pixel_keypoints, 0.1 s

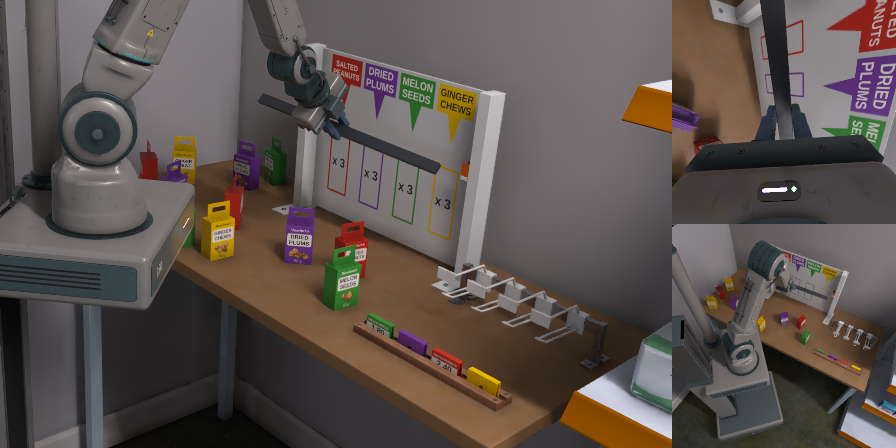R 5 -189 1727, 37 42 83, 53 -83 18, 21. Base. Camera 707, 8 -93 -36

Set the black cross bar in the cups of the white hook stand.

R479313506503362508508350504
